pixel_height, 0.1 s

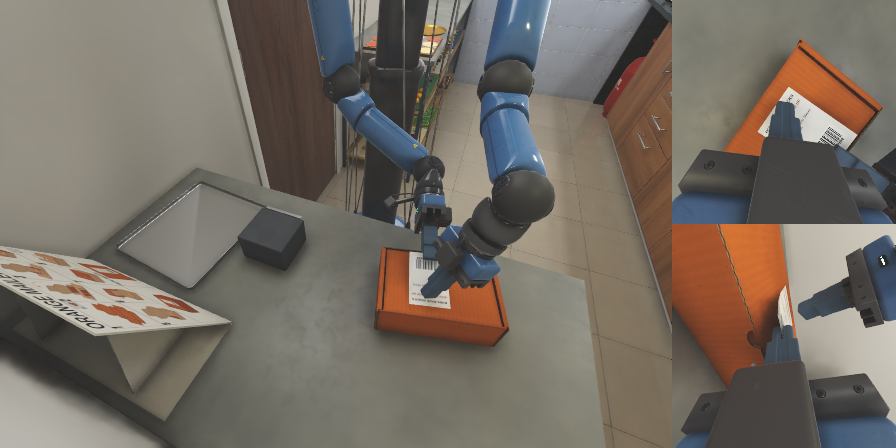R 184 512 389, -14 24 -96, -3 -97 -24, 0. L 164 494 295, -40 91 -12, -29 -1 96, 0. Base. Camera 610, -1 73 68, 100 2 0

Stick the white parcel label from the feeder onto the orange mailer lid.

R429254098500500500499 L428293101500500500500 B500500500
